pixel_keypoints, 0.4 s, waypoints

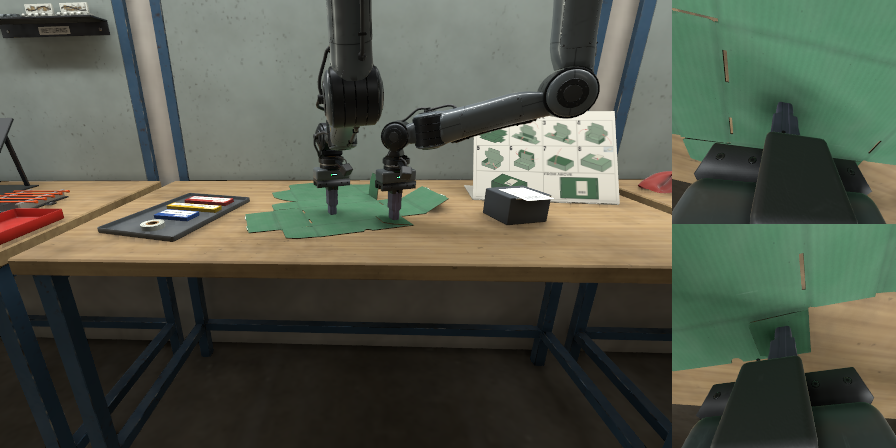R 156 -26 950, 2 94 34, 96 -12 27, 0. L -11 -42 1020, 2 94 34, 96 -11 27, 0. Base. Camera 323, -2 -94 -34

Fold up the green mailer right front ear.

R575389499570457499577456499 L491399482496462483489463483 B500500500
